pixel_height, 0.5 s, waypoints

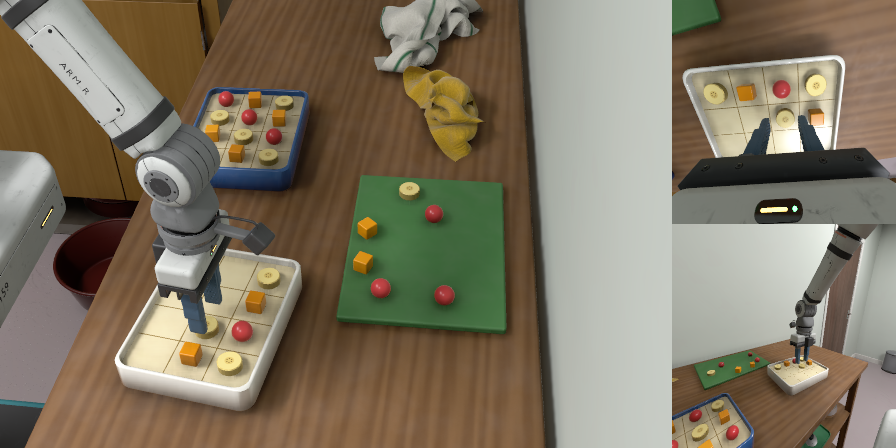R -185 767 706, -1 100 0, -26 0 -97, 40. Base. Camera 840, -2 67 74, 100 3 0

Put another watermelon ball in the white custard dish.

R282269104499500500502 B500500500
